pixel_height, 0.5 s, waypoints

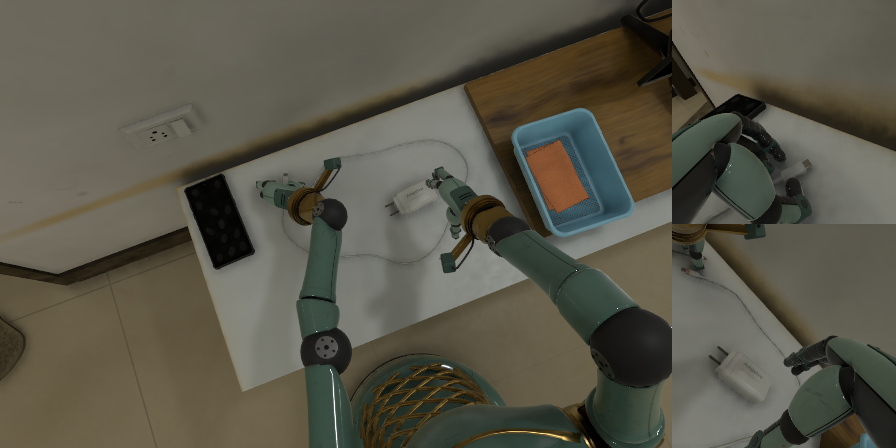R 174 818 209, 0 100 0, -36 0 93, 81, tips 13 -10 103, 18 89 104, 3 90 105. L -109 919 282, 2 88 47, 100 1 -6, 11, tips 15 -23 91, 15 -56 92, 5 -37 63. Camera 917, -1 98 22, 100 1 0

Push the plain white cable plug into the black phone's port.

R443206099500500500500 L283183000500500500493t500496500i500505500m500500500
